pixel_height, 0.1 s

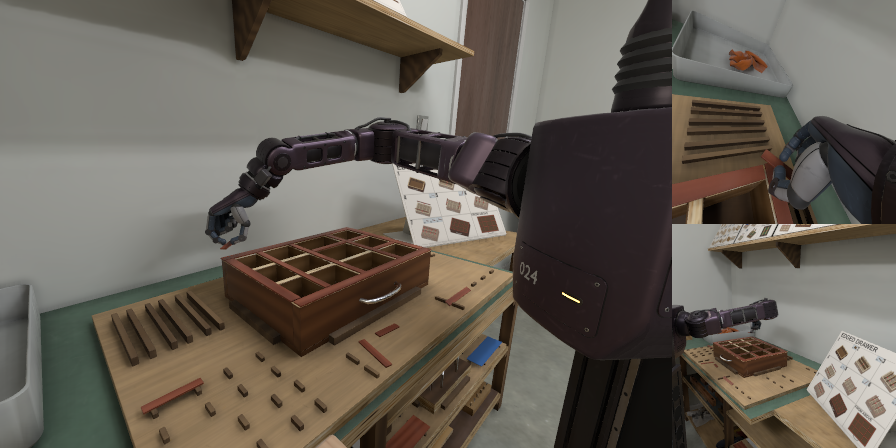R -217 193 581, 0 99 -17, -100 0 1, 4, tips 14 25 91, 16 45 92, 6 38 53, -9 36 47, -18 35 43. Base. Camera 322, 0 25 97, 100 0 0

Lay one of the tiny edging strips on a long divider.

R239246131498531500496t500505497i501494496m500499500r500499501l500500500 B500500500
